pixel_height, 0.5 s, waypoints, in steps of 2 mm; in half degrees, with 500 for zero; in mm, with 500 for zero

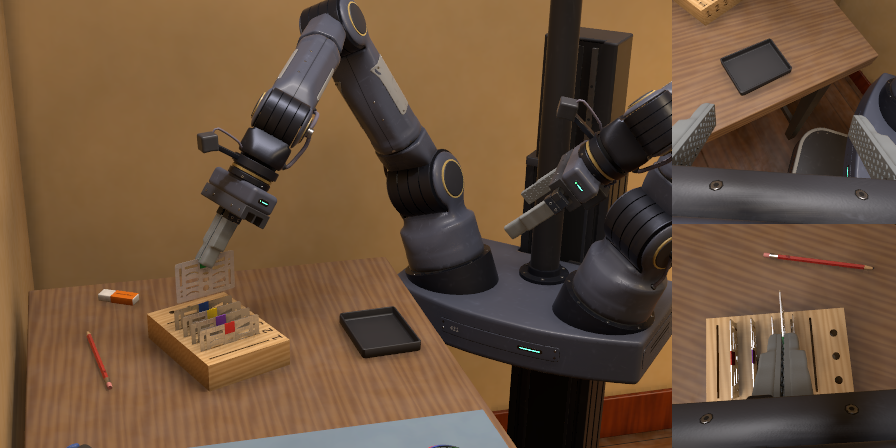R -180 649 1443, -47 82 -33, -58 0 82, 1. L 265 581 1455, -69 67 29, 33 -6 94, 110. Camera 1644, 0 38 92, 100 0 0

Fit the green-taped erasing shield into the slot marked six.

R196270480500500500499 L523210531500500500500
